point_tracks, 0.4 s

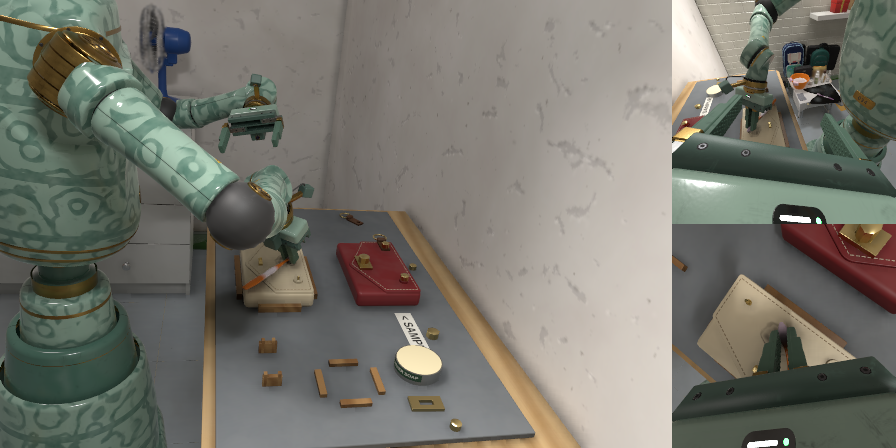R -100 68 1187, 13 64 76, 86 30 -41, 11. L -194 -178 1216, -4 68 -73, -99 9 13, 110. Base. Camera 1396, 12 -90 -41
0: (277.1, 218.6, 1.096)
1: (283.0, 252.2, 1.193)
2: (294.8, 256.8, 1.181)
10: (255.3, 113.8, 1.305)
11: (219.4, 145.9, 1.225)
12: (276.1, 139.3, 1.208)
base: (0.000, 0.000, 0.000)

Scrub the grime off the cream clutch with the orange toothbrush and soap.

0: (271.1, 216.9, 1.104)
1: (279.4, 251.2, 1.199)
2: (287.0, 254.2, 1.190)
10: (255.5, 113.9, 1.305)
11: (219.7, 146.0, 1.225)
12: (276.3, 139.4, 1.208)
